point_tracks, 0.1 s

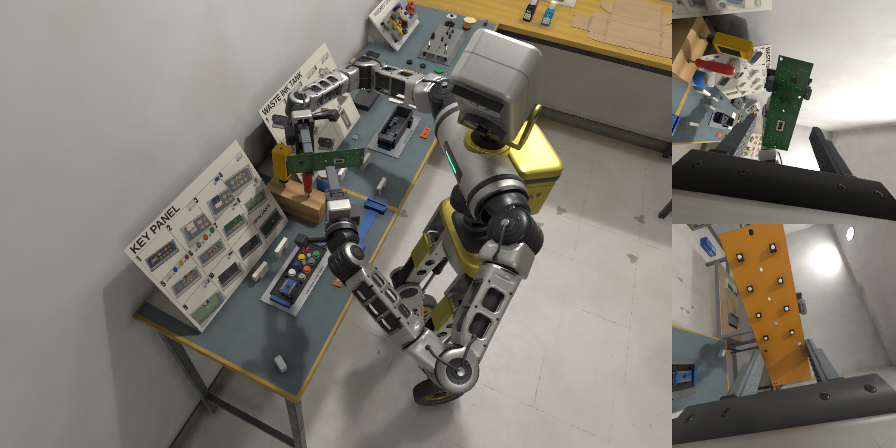R -65 -148 1084, 17 78 -60, 1 -61 -79, 57. L -12 -88 1038, -17 -78 61, 2 -62 -78, 74. Base. Camera 1960, 2 -62 -78
0: (301.1, 126.7, 1.157)
1: (308.1, 171.6, 1.115)
2: (307.0, 147.9, 1.054)
10: (338.6, 225.5, 0.965)
11: (329.7, 169.1, 1.001)
12: (329.3, 197.9, 1.076)
base: (0.000, 0.000, 0.000)

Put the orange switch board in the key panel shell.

0: (301.1, 126.7, 1.157)
1: (308.0, 170.7, 1.113)
2: (306.9, 148.9, 1.057)
10: (336.2, 214.5, 0.984)
11: (327.5, 159.4, 1.020)
12: (327.3, 188.3, 1.094)
